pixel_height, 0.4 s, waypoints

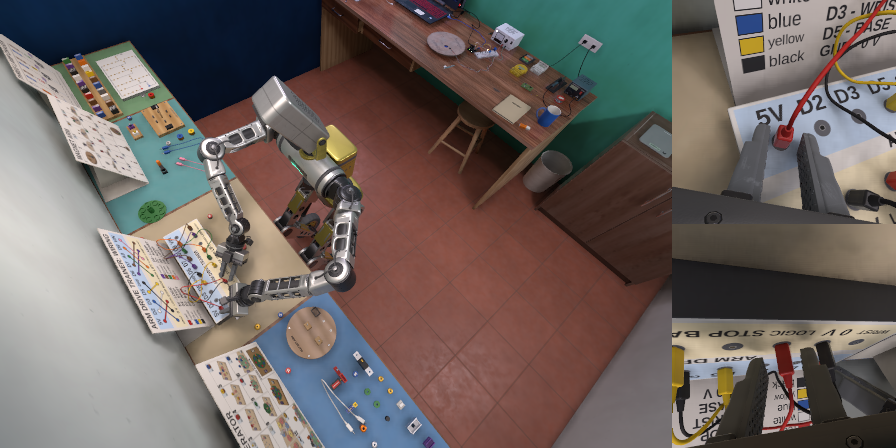R -332 1177 378, -27 67 -69, 93 0 -36, 28. L -326 1179 260, -70 70 -11, -16 -1 99, 24. Base. Camera 1245, 7 88 47, 100 -8 0

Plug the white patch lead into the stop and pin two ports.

R229247121495514483500 L245293111499504501500 B500500500
